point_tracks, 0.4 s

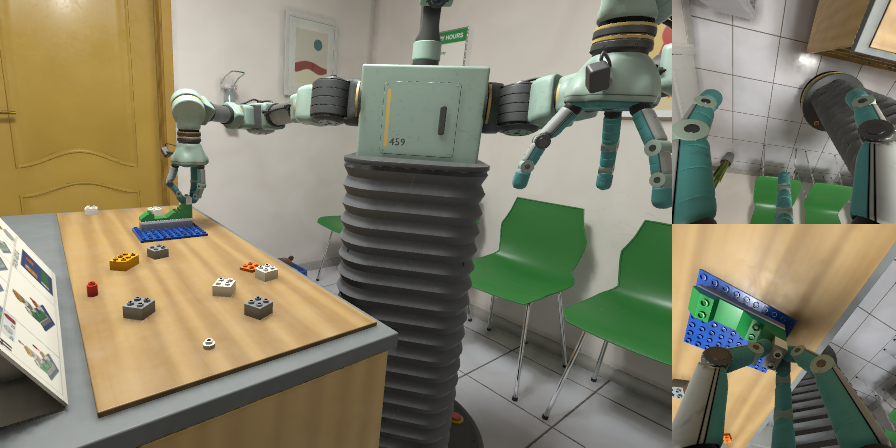R -397 -72 1079, -7 96 28, 83 -10 55, 7, tips 0 -24 146, 4 2 147, -6 2 146. L 317 -49 488, -6 97 24, -97 -11 20, 142, tips 0 82 147, 71 -41 147, -71 -41 147. Base. Camera 298, 6 -97 -23
0: (188.7, 152.6, 1.045)
1: (185.2, 197.1, 1.071)
2: (195.4, 196.4, 1.086)
3: (0.000, -0.024, 0.146)
4: (0.004, 0.002, 0.147)
5: (-0.006, 0.002, 0.146)
10: (612.6, 81.1, 0.459)
11: (521.1, 177.9, 0.504)
12: (665.8, 189.0, 0.471)
13: (0.000, 0.082, 0.147)
14: (0.071, -0.041, 0.147)
15: (-0.071, -0.041, 0.147)
base: (0.000, 0.000, 0.000)

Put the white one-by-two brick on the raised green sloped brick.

0: (188.3, 152.8, 1.045)
1: (185.7, 197.3, 1.072)
2: (194.9, 196.6, 1.085)
3: (0.000, -0.035, 0.146)
4: (0.009, 0.005, 0.147)
5: (-0.011, 0.006, 0.146)
10: (611.5, 80.6, 0.459)
11: (520.2, 177.5, 0.504)
12: (664.9, 188.5, 0.471)
